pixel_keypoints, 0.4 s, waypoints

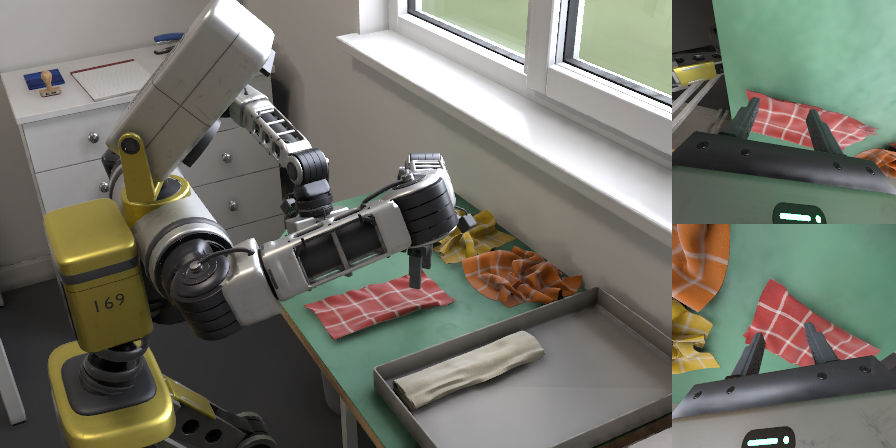R 154 87 1450, 2 85 53, -36 50 -79, 56. L -13 97 1484, 19 96 20, 88 -26 40, 66. Base. Camera 875, -5 -86 -50

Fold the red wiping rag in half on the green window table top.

R581508478593574479563609482 L498484495529564504486584504 B500500500
